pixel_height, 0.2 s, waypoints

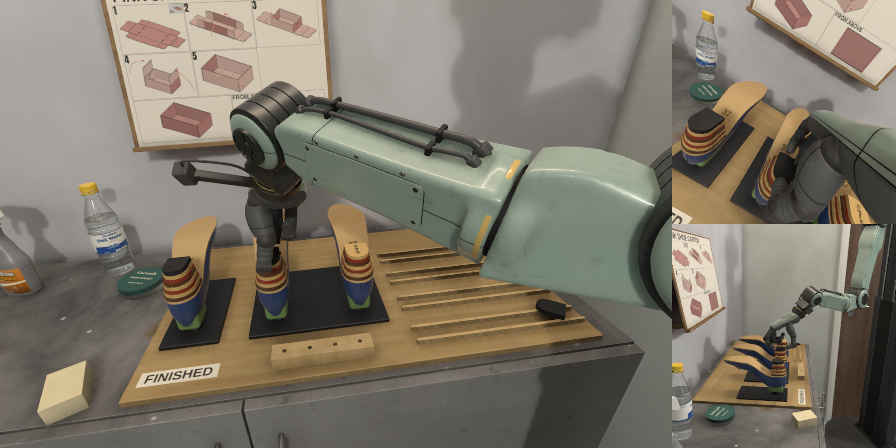R -130 275 459, -13 99 -1, -12 0 99, 28, tips 22 24 129, 22 89 131, 8 53 90, -14 48 79. Base. Camera 423, -2 43 90, 100 5 0

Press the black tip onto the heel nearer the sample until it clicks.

R266258145500500500496t500502500i500496500m500500500r500500500 B500500500
